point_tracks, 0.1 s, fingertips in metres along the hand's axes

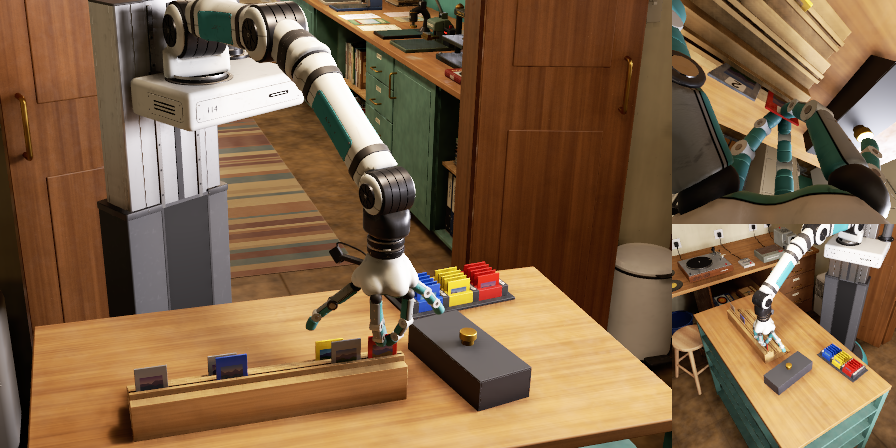R 78 182 1525, 0 93 38, 100 1 -3, 148, tips 0 -119 127, 7 -2 145, 69 95 129, -6 9 147, -10 -3 147. Base. Camera 858, 0 -93 -38
0: (384.2, 267.8, 1.480)
1: (331.4, 332.9, 1.528)
2: (433.8, 334.8, 1.523)
3 thumb: (0.000, -0.119, 0.127)
4 index: (0.007, -0.002, 0.145)
5 middle: (0.069, 0.095, 0.129)
6 ring: (-0.006, 0.009, 0.147)
7 little: (-0.010, -0.003, 0.147)
base: (0.000, 0.000, 0.000)

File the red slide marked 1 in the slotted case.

0: (384.2, 264.8, 1.479)
1: (332.2, 330.1, 1.527)
2: (433.2, 331.9, 1.522)
4 index: (0.001, 0.000, 0.141)
6 ring: (-0.004, 0.005, 0.145)
7 little: (-0.004, 0.000, 0.143)
